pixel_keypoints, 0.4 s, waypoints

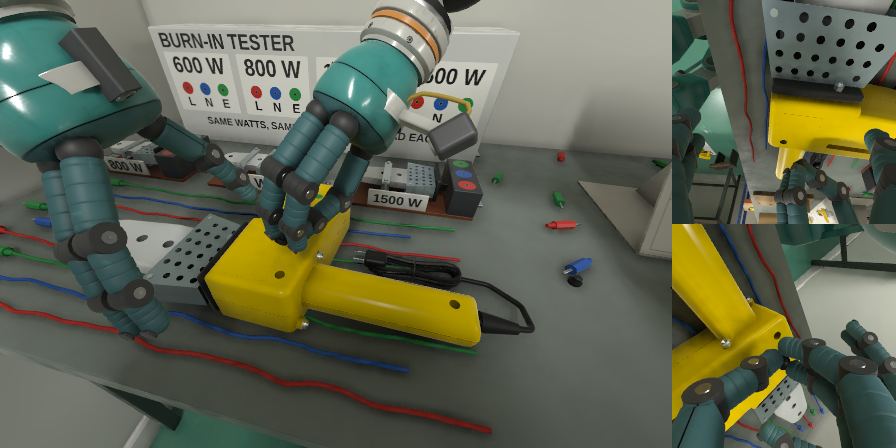R -35 4 219, -52 84 17, -45 -9 -89, 0, tips 0 -9 145, 12 4 145, -12 8 147. L -108 10 214, 41 76 51, 20 -62 76, 126, tips 0 75 145, 12 -74 147, -12 -74 147. Base. Head 14 40. Camera 249, 0 -77 -64

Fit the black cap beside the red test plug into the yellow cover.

R539324568465508510449496524t500503499i500500500m500495498 L233297501t500499501i500501500m500500500 B500500500 E497500
